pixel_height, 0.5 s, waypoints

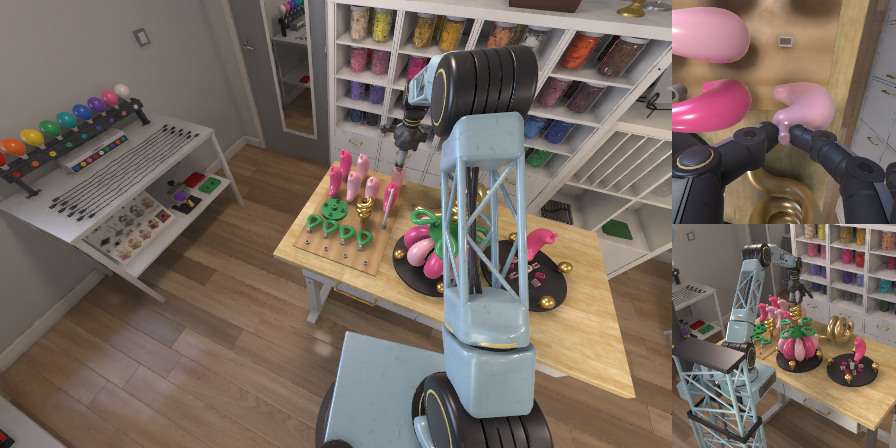R 259 659 804, 1 100 2, 38 -2 92, 6, tips 0 -16 175, 30 113 166, 0 13 177, -30 113 166. Base. Camera 849, 0 79 61, 100 0 0

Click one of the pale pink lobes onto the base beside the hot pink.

R406154234500498501494t500517492i500486509m500473486r500486509 B500500500
